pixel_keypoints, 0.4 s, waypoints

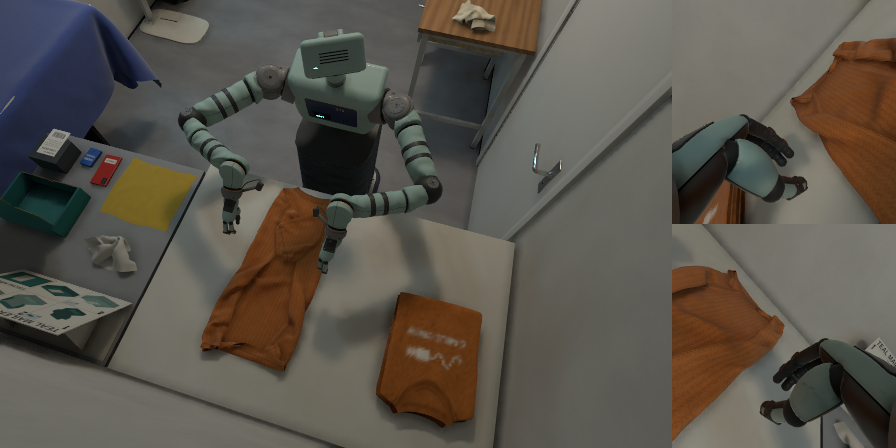R -333 9 1285, -5 53 85, -28 80 -52, 23, tips 13 20 105, 18 55 106, 3 57 105. L -34 125 1234, -5 53 84, 28 -80 52, 24, tips 13 -21 105, 18 -57 105, 4 -57 105. Base. Camera 1315, 1 -42 -91

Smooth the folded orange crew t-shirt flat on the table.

R407471528413496522410506529t499508500i500491500m500491500 L486518536486540530483551536t500492500i500506500m500508500 B500500500
